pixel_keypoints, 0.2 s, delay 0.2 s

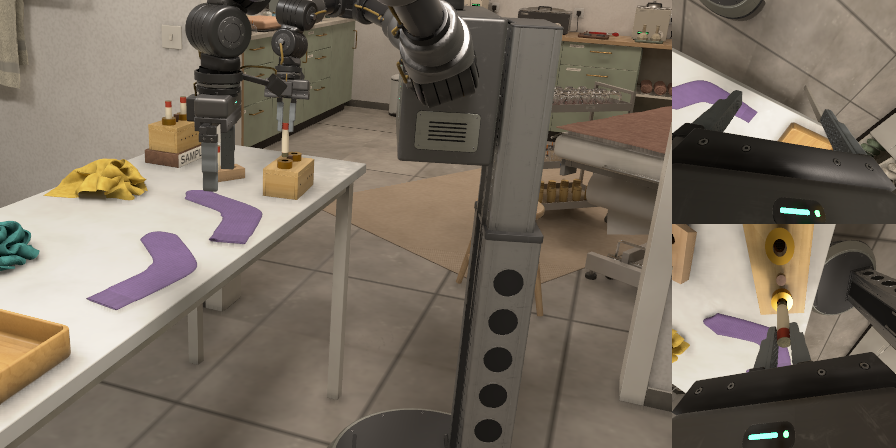R -129 -248 1905, -6 99 14, 100 6 -4, 17. L -176 -79 1126, -5 94 34, -7 34 -94, 110. Base. Camera 601, 5 -94 -34

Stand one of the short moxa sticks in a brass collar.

R451286500443357500454358501 L383303499 B500500500
